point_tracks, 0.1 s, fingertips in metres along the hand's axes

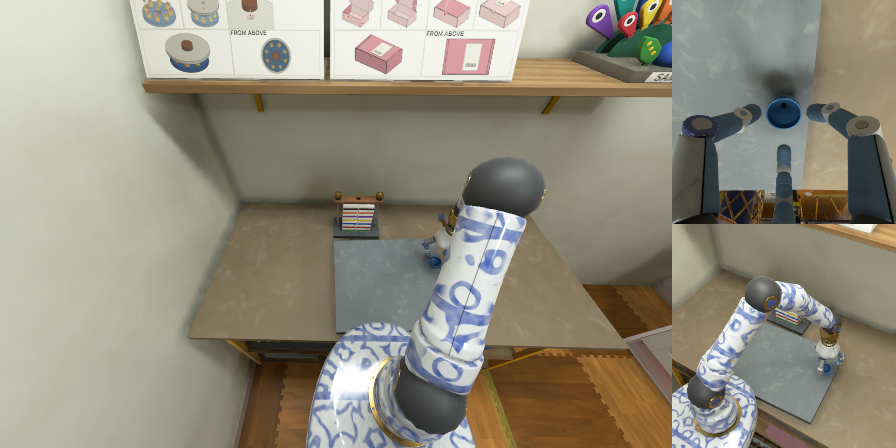R 373 120 815, 1 66 75, 88 36 -32, 57, tips 0 -36 147, 31 18 147, -32 18 147. Base. Camera 776, 0 -66 -75
0: (450.1, 235.6, 0.725)
1: (426.9, 251.7, 0.828)
2: (448.5, 260.3, 0.803)
3 thumb: (0.000, -0.036, 0.147)
4 index: (0.031, 0.018, 0.147)
5 middle: (-0.032, 0.018, 0.147)
base: (0.000, 0.000, 0.000)

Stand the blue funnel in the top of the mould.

0: (447.7, 238.8, 0.740)
1: (425.2, 254.3, 0.842)
2: (446.3, 262.6, 0.818)
5 middle: (-0.031, 0.018, 0.146)
